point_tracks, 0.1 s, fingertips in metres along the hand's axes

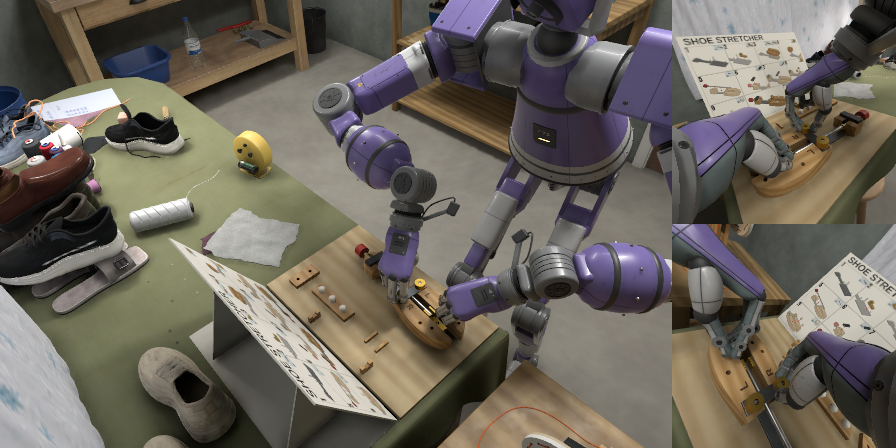R 135 139 1004, 7 75 66, -39 63 -67, 12, tips 13 33 124, 24 60 125, 6 60 125, -10 42 56. L 218 160 971, -21 38 90, 94 -19 30, 0, tips 15 -42 124, 22 -51 126, 4 -50 125, -11 -45 118. Base. Camera 1595, -8 -73 -68
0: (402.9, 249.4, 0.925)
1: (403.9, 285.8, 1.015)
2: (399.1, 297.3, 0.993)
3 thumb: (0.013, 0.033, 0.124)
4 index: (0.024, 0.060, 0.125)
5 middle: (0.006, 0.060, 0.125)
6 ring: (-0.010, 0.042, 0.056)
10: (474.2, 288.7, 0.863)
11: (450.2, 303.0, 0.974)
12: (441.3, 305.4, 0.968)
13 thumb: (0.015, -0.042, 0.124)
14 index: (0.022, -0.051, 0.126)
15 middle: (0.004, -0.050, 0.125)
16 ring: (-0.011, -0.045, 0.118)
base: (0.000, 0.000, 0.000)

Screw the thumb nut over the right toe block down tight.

0: (403.8, 250.3, 0.923)
1: (404.8, 289.7, 1.007)
2: (397.4, 294.6, 0.998)
3 thumb: (0.017, 0.047, 0.119)
4 index: (0.022, 0.052, 0.123)
5 middle: (0.006, 0.054, 0.122)
10: (474.3, 291.3, 0.868)
11: (450.7, 304.7, 0.980)
12: (441.9, 307.1, 0.974)
13 thumb: (0.015, -0.045, 0.123)
14 index: (0.021, -0.047, 0.124)
15 middle: (0.004, -0.050, 0.124)
16 ring: (-0.012, -0.052, 0.122)
